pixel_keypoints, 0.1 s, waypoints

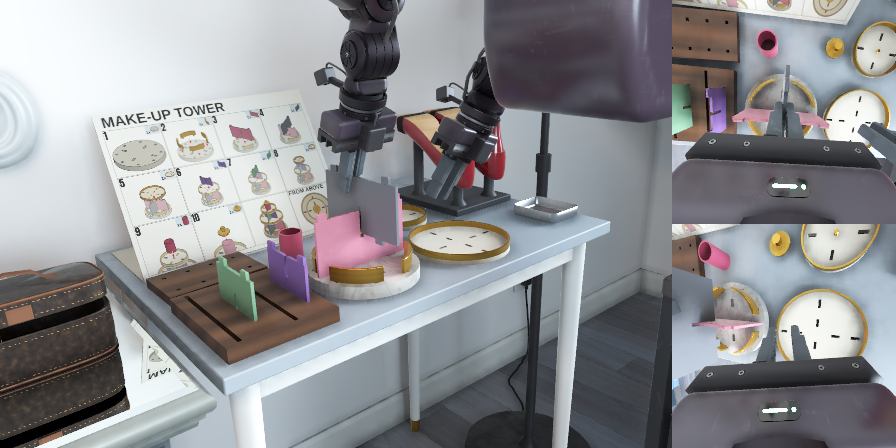R 176 -57 1021, -40 85 35, 70 4 71, 20. L 20 -65 940, -13 83 55, 80 -23 55, 4. Base. Camera 389, -6 -95 -32

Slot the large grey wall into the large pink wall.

R631358503590450500604453501 L523332500517435499506439501 B500500500
